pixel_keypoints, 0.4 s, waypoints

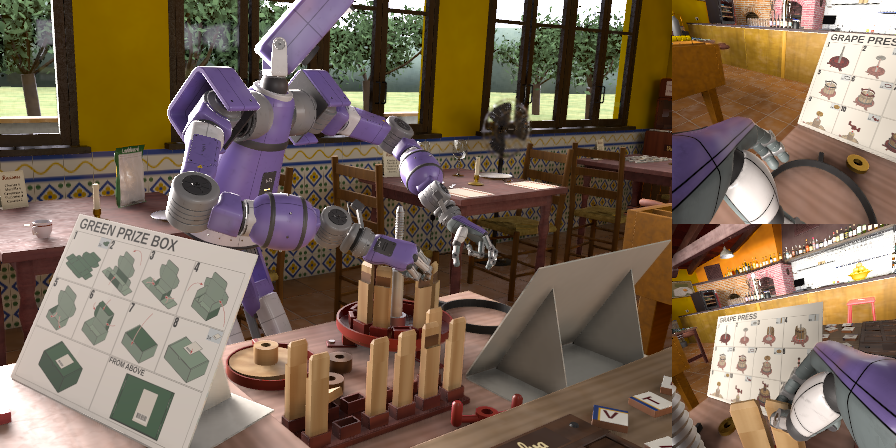R 185 104 1462, 58 57 58, 71 0 -71, 2, tips 16 38 124, 19 57 125, 5 54 125, -10 33 67. L 362 102 1793, -8 92 -38, -100 -5 8, 68, tips 15 -5 125, 24 -88 125, 6 -88 125, -10 -41 65. Base. Camera 616, 3 -98 -22

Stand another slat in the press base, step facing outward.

R555519499579564500589566497t500497500i500503499m501503499r500500500 L635494500617555500654558500t500500500i500500500m500499500r500500500 B500500500
